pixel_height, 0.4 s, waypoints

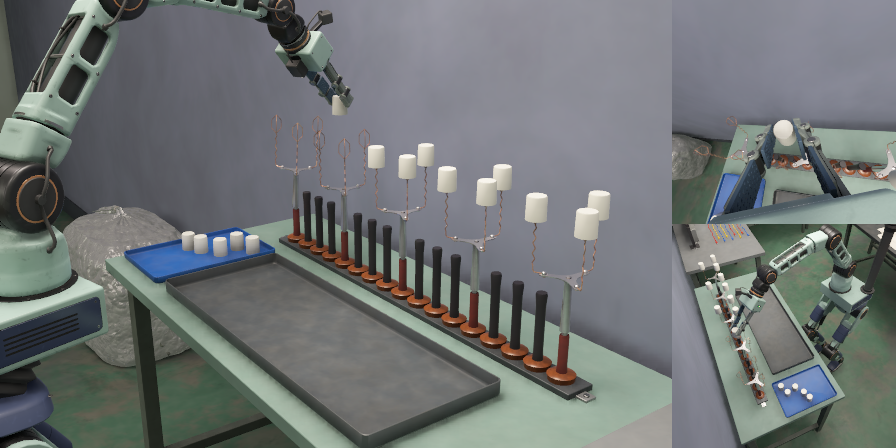R -2 300 1769, 44 72 54, 78 0 -62, 32. Base. Camera 696, -1 32 95, 100 2 0

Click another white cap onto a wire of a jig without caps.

R360102381501506499468 B500500500
